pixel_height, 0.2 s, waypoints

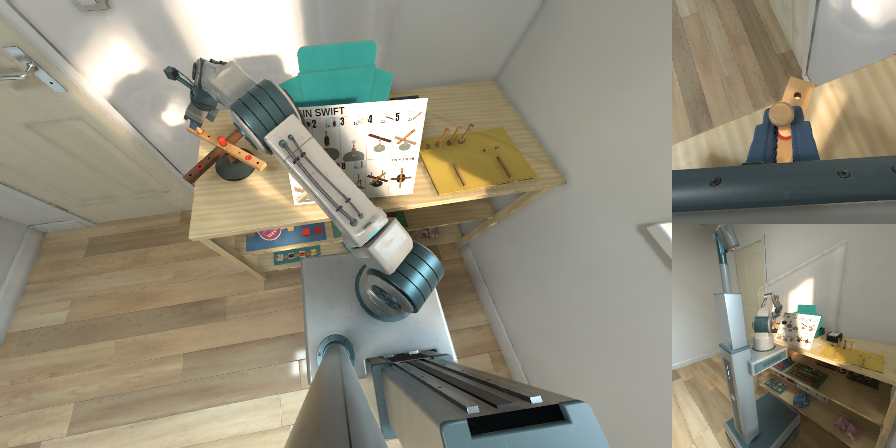R -475 545 622, -65 75 11, 16 -1 99, 11. Base. Head -7 65. Camera 687, 0 91 42, 100 0 0

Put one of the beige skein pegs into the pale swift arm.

R194123141500500499528 B500500500
